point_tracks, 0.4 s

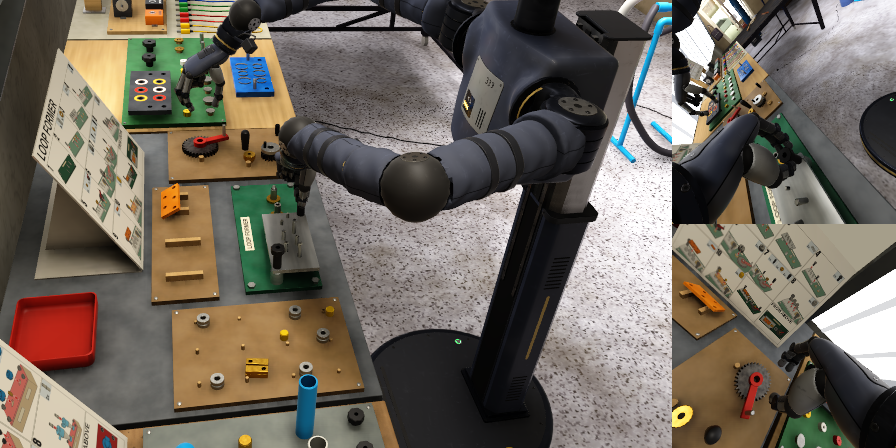R -306 -277 1616, -8 79 60, -93 16 -33, 42, tips 15 18 124, 24 75 125, 6 75 125, -10 40 66, -21 39 60. L -68 -55 1403, -8 80 60, 5 60 -80, 17, tips 15 -30 124, 24 -62 125, 6 -62 125, -10 -43 56, -22 -42 51. Base. Camera 890, 8 -79 -60
0: (199.9, 53.2, 1.544)
1: (214.9, 100.9, 1.626)
2: (188.2, 103.6, 1.606)
3: (0.015, 0.018, 0.124)
4: (0.024, 0.075, 0.125)
5: (0.006, 0.075, 0.125)
6: (-0.010, 0.040, 0.066)
7: (-0.021, 0.039, 0.060)
10: (304.4, 143.5, 1.332)
11: (301.1, 201.0, 1.388)
12: (300.9, 190.4, 1.418)
13: (0.015, -0.030, 0.124)
14: (0.024, -0.062, 0.125)
15: (0.006, -0.062, 0.125)
16: (-0.010, -0.043, 0.056)
17: (-0.022, -0.042, 0.051)
base: (0.000, 0.000, 0.000)

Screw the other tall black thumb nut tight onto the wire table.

0: (199.8, 53.2, 1.545)
1: (214.8, 101.0, 1.628)
2: (188.3, 103.6, 1.607)
5: (0.006, 0.076, 0.125)
6: (-0.010, 0.041, 0.065)
10: (303.7, 143.4, 1.332)
11: (296.4, 197.5, 1.397)
12: (304.5, 193.5, 1.410)
13: (0.015, -0.053, 0.115)
14: (0.022, -0.052, 0.122)
15: (0.005, -0.051, 0.121)
16: (-0.010, -0.042, 0.056)
17: (-0.021, -0.041, 0.051)
